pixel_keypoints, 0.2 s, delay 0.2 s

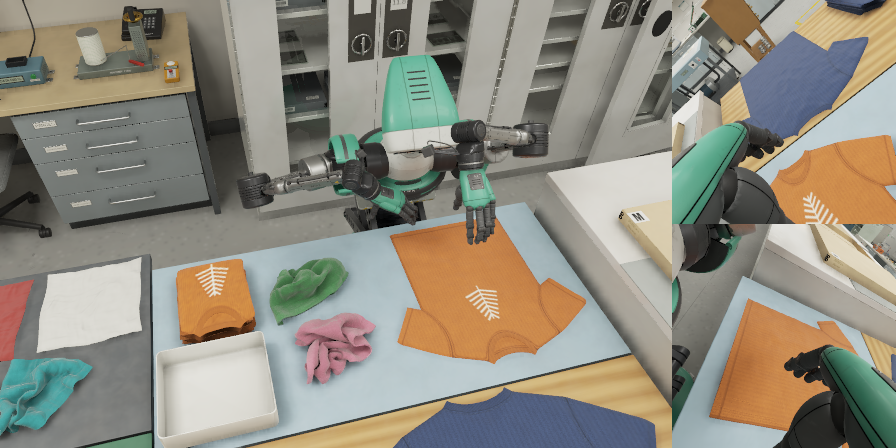R 162 -25 1594, 7 60 80, 100 -2 -7, 96, tips 15 -12 123, 21 106 124, 4 106 125, -13 107 122, -28 104 102. L 315 -4 1348, 1 70 71, -19 -70 69, 96, tips 15 12 123, 21 -106 124, 4 -106 125, -13 -107 122, -28 -104 102. Base. Camera 2077, -1 -70 -71

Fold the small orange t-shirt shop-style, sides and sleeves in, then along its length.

R556446507534486506574485508 L635442500
